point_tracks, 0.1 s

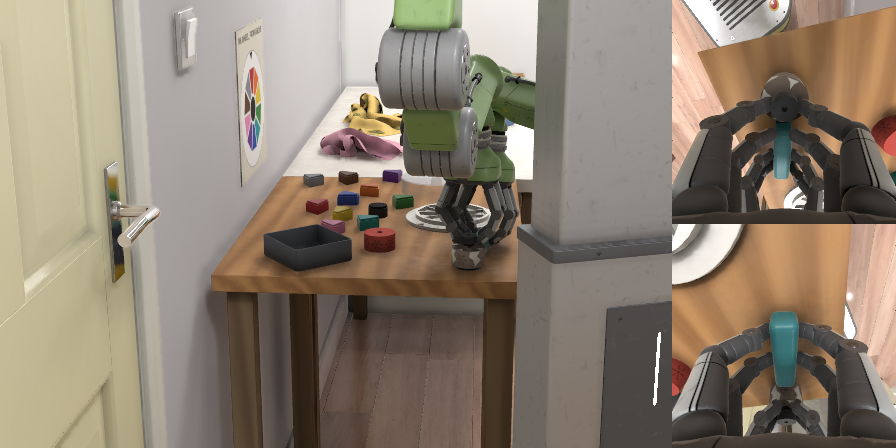R 260 21 1971, -5 100 8, 94 8 -33, 20, tips 18 -18 146, 18 19 146, -18 19 145, -18 -18 145. L 226 15 1873, 2 96 27, -94 -8 33, 24, tips 18 20 147, 18 -20 147, -18 -15 145, -18 13 145. Base. Camera 591, -2 -96 -28
0: (487.3, 166.7, 1.961)
1: (471.7, 233.9, 1.978)
2: (494.2, 235.7, 1.964)
3: (0.018, -0.018, 0.146)
4: (0.018, 0.019, 0.146)
5: (-0.018, 0.019, 0.145)
6: (-0.018, -0.018, 0.145)
10: (471.3, 162.0, 1.840)
11: (457.5, 231.1, 1.880)
12: (483.2, 233.1, 1.865)
13: (0.018, 0.020, 0.147)
14: (0.018, -0.020, 0.147)
15: (-0.018, -0.015, 0.145)
16: (-0.018, 0.013, 0.145)
base: (0.000, 0.000, 0.000)

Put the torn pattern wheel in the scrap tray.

0: (487.3, 166.2, 1.961)
1: (475.8, 233.8, 1.975)
2: (490.1, 234.9, 1.966)
3: (0.018, 0.015, 0.127)
4: (0.018, -0.027, 0.118)
5: (-0.018, -0.028, 0.112)
6: (-0.018, 0.027, 0.113)
10: (466.3, 162.4, 1.840)
11: (457.1, 233.0, 1.871)
12: (473.9, 232.0, 1.875)
13: (0.019, 0.018, 0.146)
14: (0.018, -0.017, 0.146)
15: (-0.018, -0.018, 0.146)
16: (-0.018, 0.016, 0.146)
